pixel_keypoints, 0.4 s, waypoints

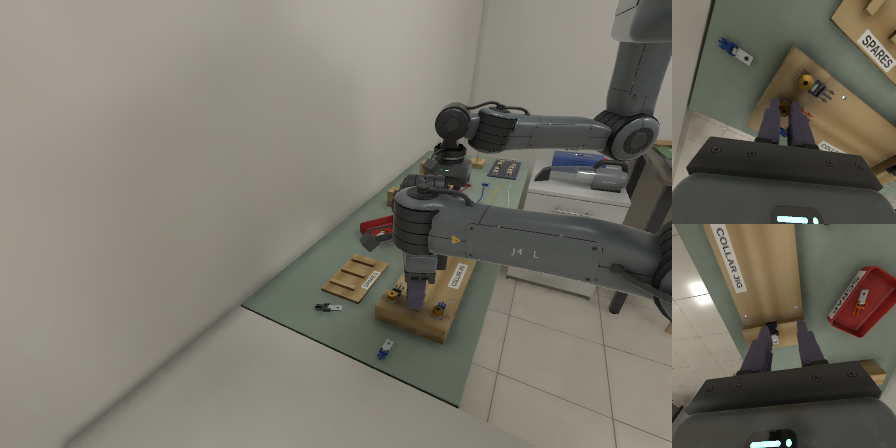R 260 -36 800, 4 88 47, -86 -21 47, 36. L 148 140 618, 4 88 48, 14 -48 87, 16. Base. Camera 1279, -4 -88 -47

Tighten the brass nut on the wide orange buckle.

R611405500617480500593473500 L582529500580598503573621496
